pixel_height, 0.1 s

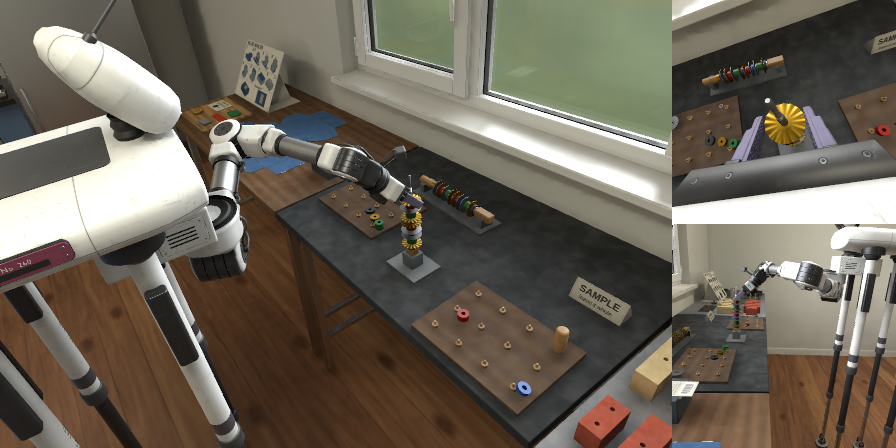R 104 672 1011, 62 71 34, 48 1 -88, 53. Base. Camera 902, -7 58 81, 99 13 0

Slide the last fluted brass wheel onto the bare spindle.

R409198228500500500515 B500500500
